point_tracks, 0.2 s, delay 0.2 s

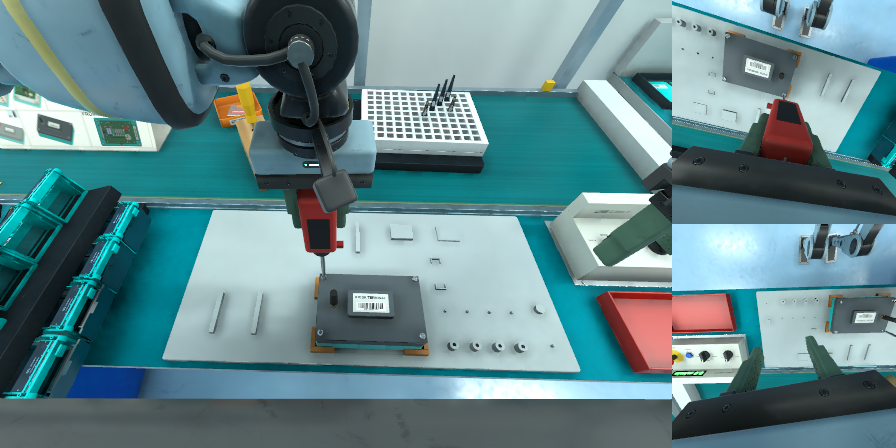R 294 21 279, 0 58 82, -99 14 -10, 59. L -20 -9 361, 0 59 81, -100 1 -1, 42. Base. Head 0 54. Camera 516, 0 -58 -81
0: (809.6, 144.3, 0.181)
1: (680.1, 238.5, 0.283)
2: (606.5, 251.0, 0.276)
10: (312.1, 133.9, 0.265)
11: (293.3, 215.7, 0.361)
12: (343.5, 215.2, 0.361)
base: (0.000, 0.000, 0.000)
head: (0.001, 0.948)

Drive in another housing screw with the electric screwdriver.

0: (811.0, 144.7, 0.181)
1: (680.7, 238.9, 0.283)
2: (606.9, 251.4, 0.275)
10: (306.1, 150.5, 0.220)
11: (290.9, 238.4, 0.316)
12: (339.6, 238.6, 0.316)
